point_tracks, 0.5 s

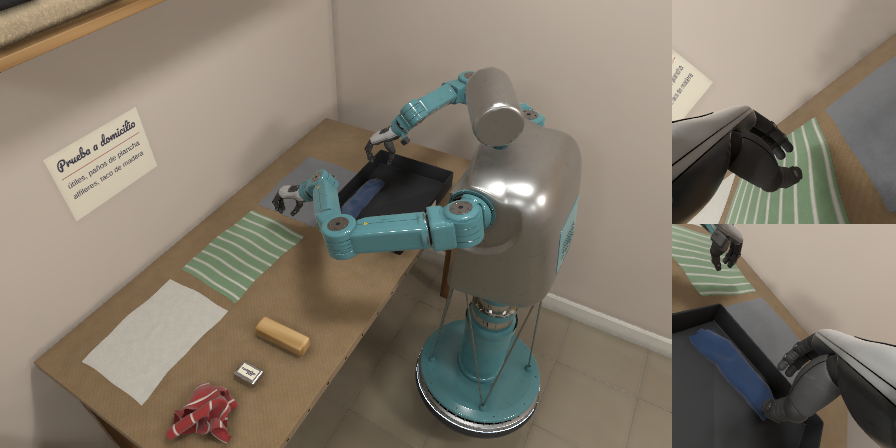R 155 -221 1739, 6 73 68, -92 -23 33, 47, tips 15 16 124, 21 77 125, 4 78 125. L -162 -46 1684, -19 65 73, 91 40 -12, 22, tips 15 -28 124, 21 -66 125, 4 -65 125. Base. Camera 2006, -6 -73 -68
0: (379.9, 129.5, 1.658)
1: (388.9, 161.1, 1.728)
2: (370.7, 157.4, 1.750)
3: (0.015, 0.016, 0.124)
4: (0.021, 0.077, 0.125)
5: (0.004, 0.078, 0.125)
10: (291.1, 184.0, 1.595)
11: (292.5, 211.8, 1.681)
12: (281.1, 206.9, 1.686)
13: (0.015, -0.028, 0.124)
14: (0.021, -0.066, 0.125)
15: (0.004, -0.065, 0.125)
base: (0.000, 0.000, 0.000)

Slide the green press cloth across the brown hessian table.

0: (379.9, 129.5, 1.658)
1: (388.9, 161.1, 1.729)
2: (370.8, 157.4, 1.750)
4: (0.021, 0.078, 0.125)
10: (273.6, 195.1, 1.652)
11: (275.5, 221.3, 1.737)
12: (268.5, 218.8, 1.740)
13: (0.015, -0.036, 0.124)
14: (0.021, -0.056, 0.125)
15: (0.004, -0.056, 0.125)
